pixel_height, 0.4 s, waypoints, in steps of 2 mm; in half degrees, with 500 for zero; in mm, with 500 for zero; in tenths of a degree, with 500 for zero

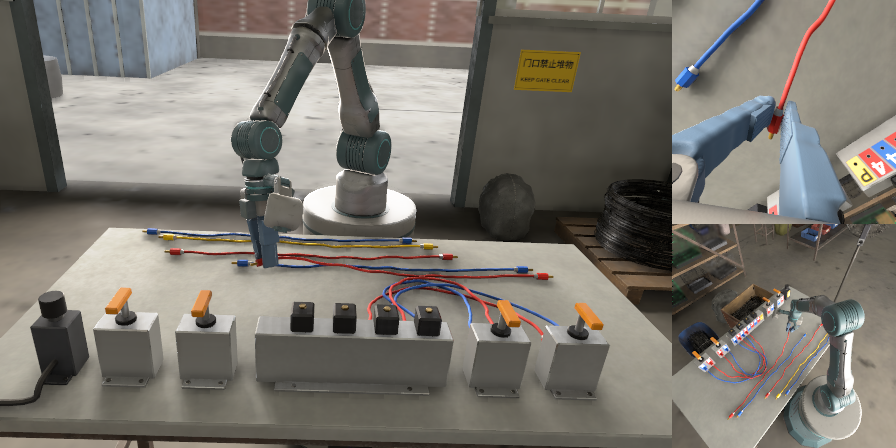R -117 497 923, 11 98 -15, 56 -19 -81, 13. Base. Camera 1369, 2 40 91, 100 -4 0

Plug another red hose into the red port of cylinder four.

R254275438507449507494 B500500500
